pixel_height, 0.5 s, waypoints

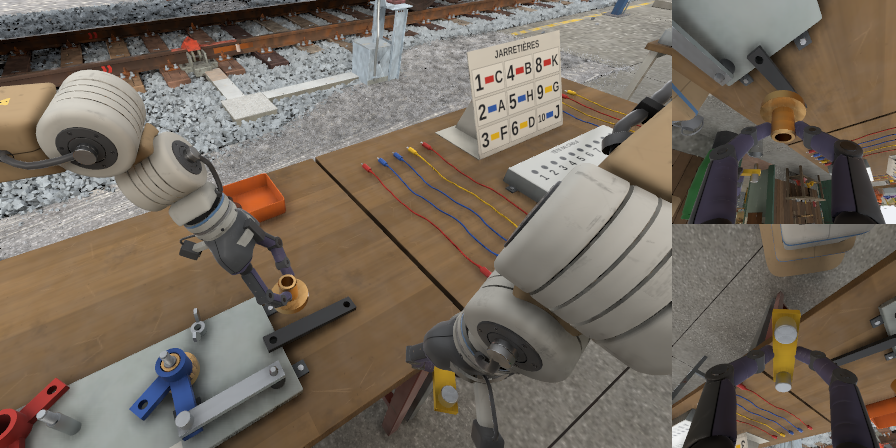R 139 419 157, 4 98 21, -99 0 17, 20, tips 0 -18 145, 0 18 146. L -77 413 281, 46 89 0, 0 0 100, 22, tips 0 18 145, 0 -20 146. Base. Head 0 45. Camera 540, 0 71 70, 100 0 0

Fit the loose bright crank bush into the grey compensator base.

R443366122500500500485t500521490i500468484 L284282128500500500485t500478490i500532484 B472565660
